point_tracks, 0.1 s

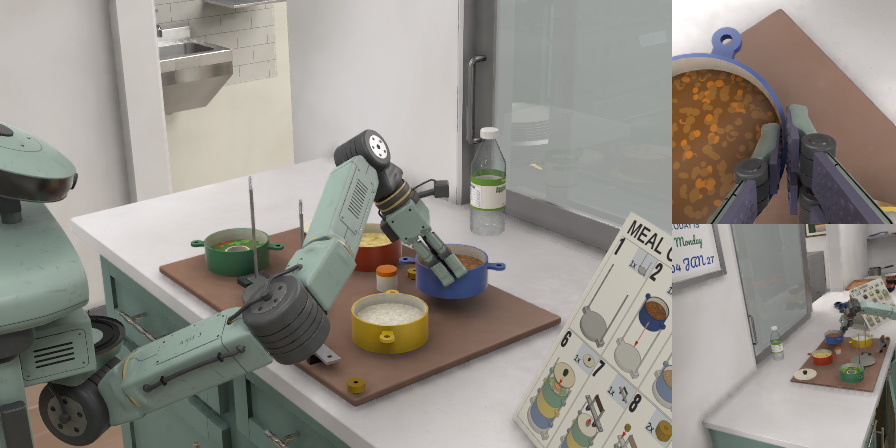R 191 77 1706, 61 76 24, -7 35 -93, 3. Base. Camera 1819, -3 -93 -36
0: (407.2, 214.6, 1.678)
1: (449.4, 266.5, 1.717)
2: (449.9, 271.8, 1.696)
base: (0.000, 0.000, 0.000)

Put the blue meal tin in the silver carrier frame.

0: (406.9, 213.4, 1.676)
1: (449.4, 265.4, 1.714)
2: (449.9, 270.2, 1.696)
